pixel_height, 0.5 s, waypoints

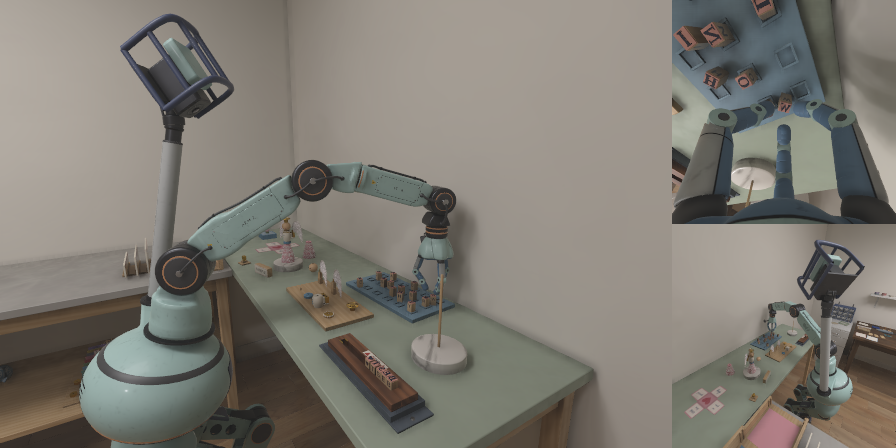R 271 391 910, -1 100 -1, 92 1 -39, 26, tips 0 -21 147, 18 11 147, -19 11 147. Base. Camera 458, 0 22 98, 100 2 0

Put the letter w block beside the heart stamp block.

R432294041500501500499t500500500i500500500m500499500 B500500500
